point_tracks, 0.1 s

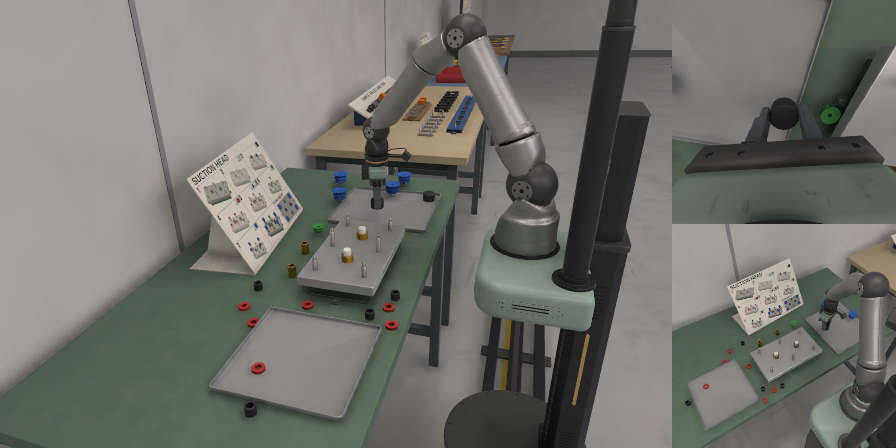R 125 -69 1555, 5 90 44, -3 44 -90, 39. Base. Camera 700, -5 -90 -44
0: (375.7, 162.9, 1.502)
1: (375.9, 196.5, 1.581)
2: (376.7, 204.3, 1.529)
base: (0.000, 0.000, 0.000)

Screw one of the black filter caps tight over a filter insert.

0: (372.0, 163.1, 1.454)
1: (372.3, 200.6, 1.515)
2: (373.6, 203.2, 1.497)
